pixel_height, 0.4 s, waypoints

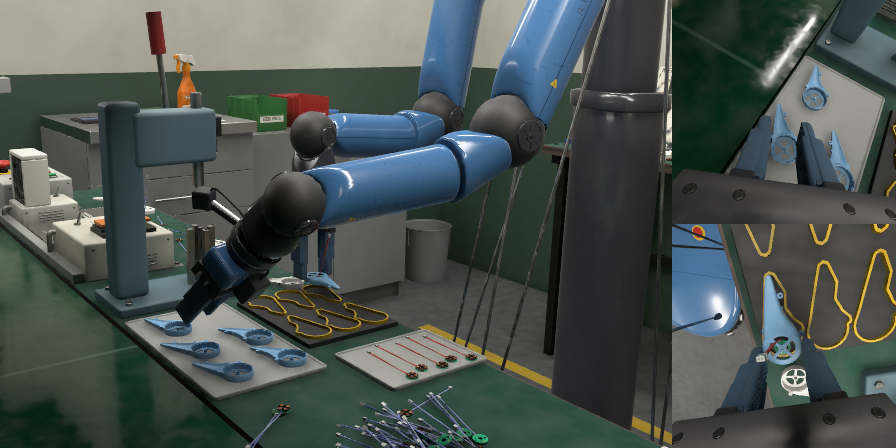R -35 381 1246, 0 100 -1, -82 -1 -58, 39. L -180 351 975, -59 71 38, 54 0 84, 30. Base. Camera 426, 0 24 97, 100 -1 0

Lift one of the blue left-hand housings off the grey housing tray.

R312271040500500500490 L196305075 B500500500
